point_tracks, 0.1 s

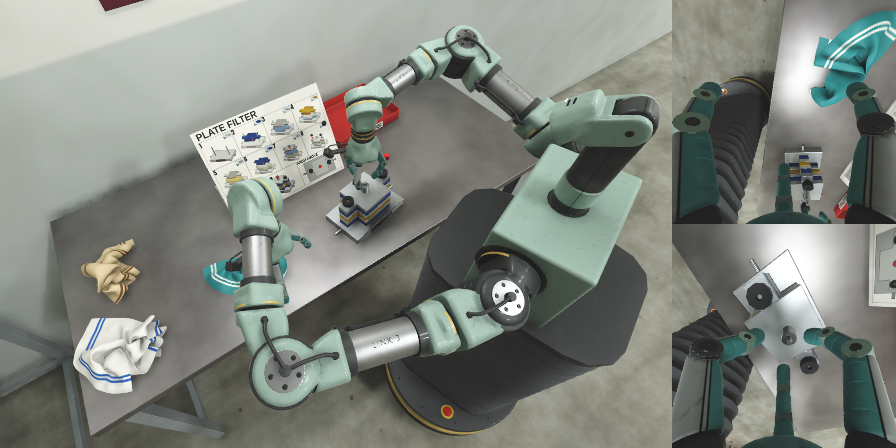R 74 -133 978, 5 56 82, 30 -80 53, 51, tips 0 -33 146, 29 17 146, -30 16 146. L -129 95 798, 5 57 82, -95 -22 21, 142, tips 0 82 147, 71 -41 147, -71 -41 147. Base. Camera 913, -5 -57 -82
0: (361.8, 143.8, 0.879)
1: (358.0, 185.3, 0.959)
2: (364.5, 166.9, 0.997)
3: (0.000, -0.033, 0.146)
4: (0.029, 0.017, 0.146)
5: (-0.030, 0.016, 0.146)
10: (268.0, 236.7, 0.699)
11: (247.1, 256.3, 0.815)
12: (312.1, 273.2, 0.781)
13: (0.000, 0.082, 0.147)
14: (0.071, -0.041, 0.147)
15: (-0.071, -0.041, 0.147)
base: (0.000, 0.000, 0.000)

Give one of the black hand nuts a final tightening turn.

0: (357.2, 147.5, 0.872)
1: (356.2, 189.3, 0.951)
2: (358.2, 170.0, 0.991)
4: (0.029, 0.018, 0.147)
